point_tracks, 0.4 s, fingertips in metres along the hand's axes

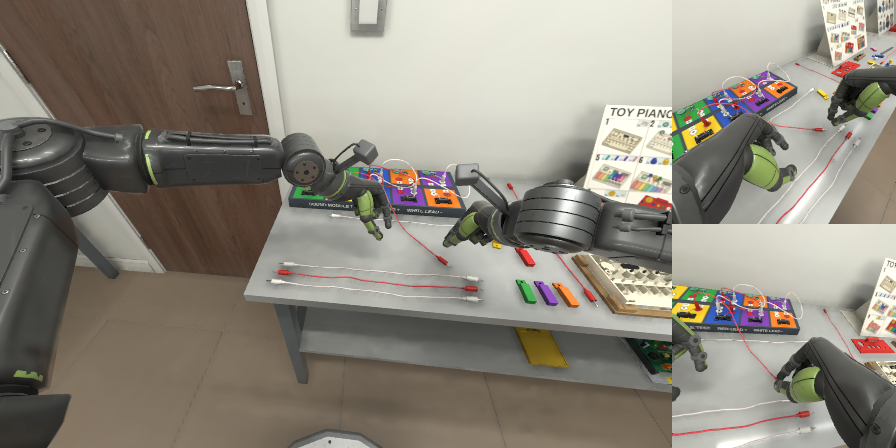R 226 31 501, -32 54 78, 54 -57 62, 0, tips 15 41 125, 17 54 126, 6 44 74, -10 40 66, -21 39 60. L 95 8 516, 43 84 33, -52 53 -67, 14, tips 14 -27 124, 16 -67 126, 6 -44 74, -10 -40 65, -22 -40 59. Base. Head 6 42. Camera 467, 0 -74 -67
0: (499.3, 202.0, 0.408)
1: (447.9, 241.8, 0.495)
2: (450.5, 235.6, 0.508)
3 thumb: (0.015, 0.041, 0.125)
4 index: (0.017, 0.054, 0.126)
5 middle: (0.006, 0.044, 0.074)
6 ring: (-0.010, 0.040, 0.066)
7 little: (-0.021, 0.039, 0.060)
10: (358.3, 173.8, 0.477)
11: (378.3, 231.7, 0.505)
12: (385.0, 222.8, 0.527)
13 thumb: (0.014, -0.027, 0.124)
14 index: (0.016, -0.067, 0.126)
15 middle: (0.006, -0.044, 0.074)
16 ring: (-0.010, -0.040, 0.065)
17 little: (-0.022, -0.040, 0.059)
base: (0.000, 0.000, 0.000)
head: (0.100, 0.733)

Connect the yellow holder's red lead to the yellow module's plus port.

0: (506.9, 224.2, 0.428)
1: (456.6, 254.2, 0.523)
2: (461.3, 249.3, 0.533)
3 thumb: (0.015, 0.048, 0.123)
4 index: (0.018, 0.049, 0.124)
5 middle: (0.006, 0.044, 0.071)
6 ring: (-0.010, 0.040, 0.063)
7 little: (-0.020, 0.039, 0.057)
10: (411.8, 184.4, 0.521)
11: (426.7, 240.1, 0.532)
12: (435.1, 233.4, 0.549)
13 thumb: (0.015, -0.028, 0.124)
14 index: (0.015, -0.066, 0.126)
17 little: (-0.021, -0.039, 0.060)
